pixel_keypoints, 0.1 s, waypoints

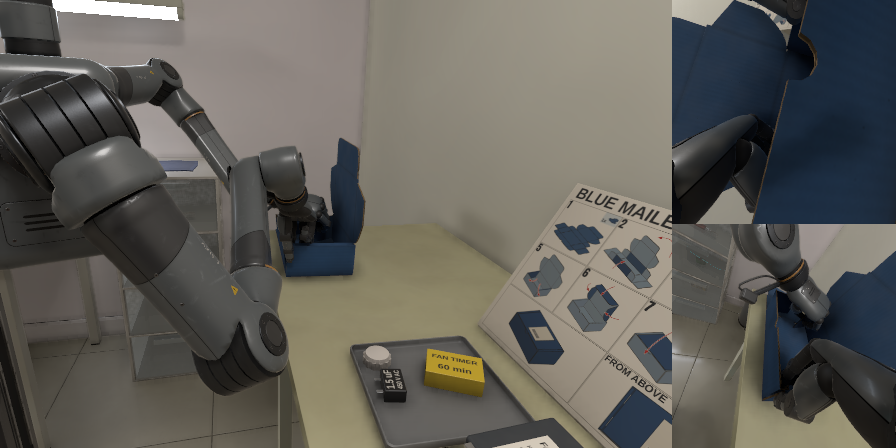R -96 64 887, -8 97 23, 28 -20 94, 6, tips 15 34 123, 24 52 124, 6 63 124, -13 42 58. L -39 15 1097, 39 59 71, -91 13 39, 0, tips 10 -37 107, 24 -47 107, 6 -45 64, -14 -43 57. Base. Camera 407, 4 -95 -32

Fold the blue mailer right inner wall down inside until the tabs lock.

R458469502454552506457548499t507533484i499484493m500488495r500501499 L464467501481509502488508502t511481489i499517485m500500500r500500500 B500500500
